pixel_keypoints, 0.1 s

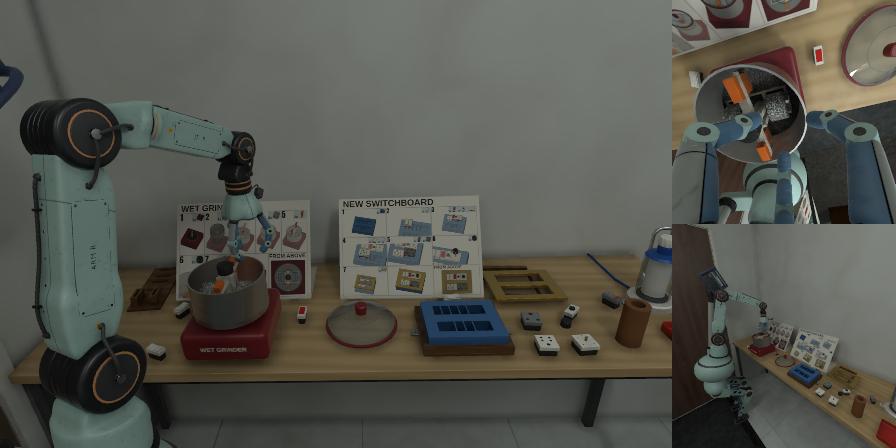R -217 62 1032, 4 92 40, 67 27 -69, 58, tips 0 -37 146, 32 18 147, -32 19 147. Base. Camera 724, -5 -91 -41

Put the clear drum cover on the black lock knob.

R430475507428535504444549510t500500500i501501500m500500500 B500500500
